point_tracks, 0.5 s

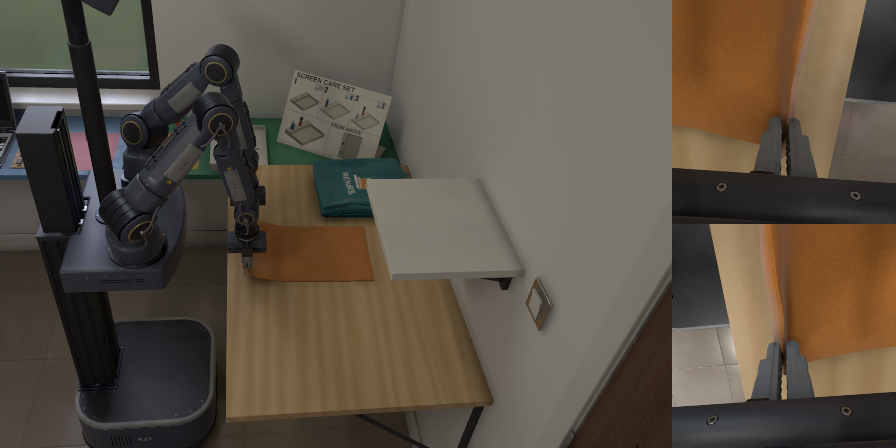R -268 122 1858, -9 72 68, 99 -1 15, 4. L -287 -13 2014, -8 80 60, -99 2 -15, 4. Base. Camera 2172, 9 -76 -64
0: (245.9, 235.1, 1.776)
1: (242.0, 263.4, 1.856)
2: (250.2, 263.3, 1.860)
10: (246.7, 188.5, 1.942)
11: (243.3, 219.1, 2.012)
12: (250.9, 218.9, 2.016)
base: (0.000, 0.000, 0.000)

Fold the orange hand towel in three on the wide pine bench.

0: (243.4, 218.0, 1.733)
1: (240.2, 247.8, 1.813)
2: (247.1, 247.7, 1.816)
10: (244.4, 172.0, 1.899)
11: (241.7, 203.7, 1.970)
12: (248.0, 203.6, 1.973)
